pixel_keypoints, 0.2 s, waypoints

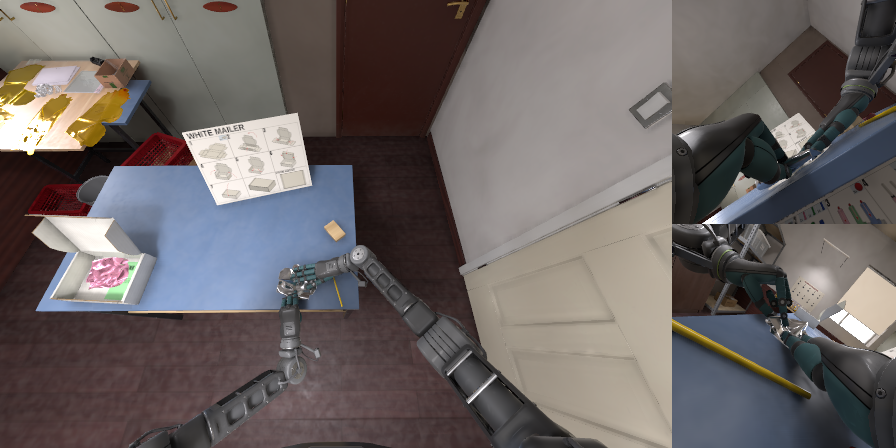R -66 215 886, -33 45 83, -93 -4 -36, 32, tips 56 104 74, 27 146 94, 6 157 98, -18 147 95. L -145 251 794, -10 -52 85, 6 85 52, 0, tips 13 -41 125, 17 -54 126, 6 -45 65, -10 -42 57. Base. Head 0 64. Camera 1621, 0 -44 -90

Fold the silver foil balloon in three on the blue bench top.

R492566505488580501479581508t500500500i499494507m497493507r500495505 L456649502459607502458601502t503490497i502512496m500500500r500501501 B500499500
